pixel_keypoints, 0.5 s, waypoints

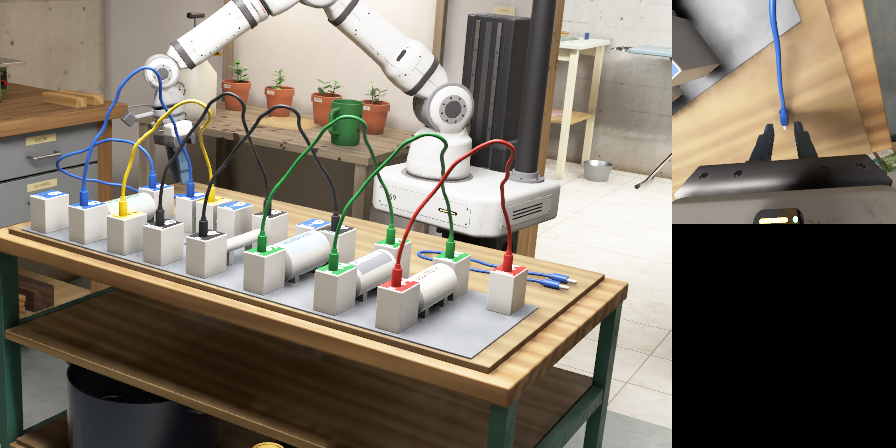R -327 -99 2073, 14 95 26, -54 -15 83, 28. Base. Camera 1424, 6 -96 -28

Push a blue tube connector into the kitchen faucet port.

R331375498349458503341452503 B500500500
